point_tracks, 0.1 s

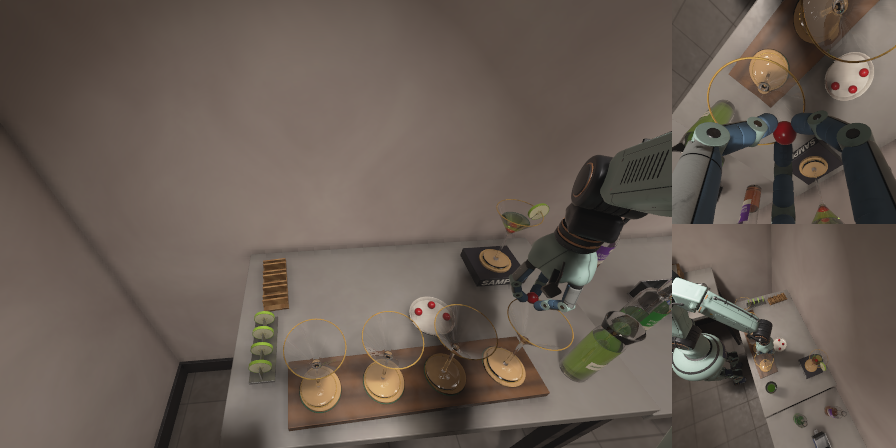R 371 138 575, 0 75 67, -34 -63 70, 16, tips 0 -15 146, 14 8 146, -16 8 146. Base. Camera 751, 0 -75 -66
0: (564.5, 252.8, 0.495)
1: (540.3, 304.1, 0.562)
2: (524.9, 288.7, 0.587)
3: (0.000, -0.015, 0.146)
4: (0.014, 0.008, 0.146)
5: (-0.016, 0.008, 0.146)
base: (0.000, 0.000, 0.000)

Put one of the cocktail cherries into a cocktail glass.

0: (579.0, 267.5, 0.491)
1: (550.1, 314.4, 0.563)
2: (540.4, 304.8, 0.578)
3: (0.000, -0.009, 0.144)
4: (0.007, 0.004, 0.143)
5: (-0.009, 0.004, 0.143)
